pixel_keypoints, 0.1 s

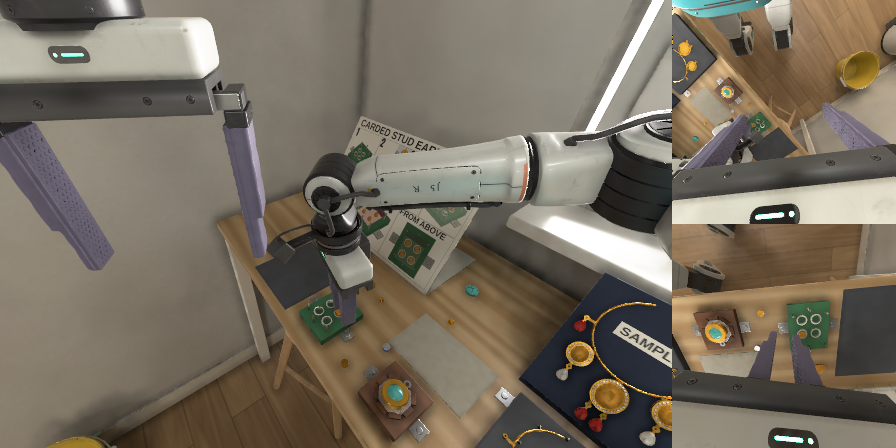R 14 153 519, 7 78 62, -38 -56 74, 25. L -140 19 262, 0 80 60, -99 7 -9, 128. Base. Camera 515, 0 -80 -60

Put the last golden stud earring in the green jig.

R508575459513665457506631463 L282322501254540499425522501 B500500500
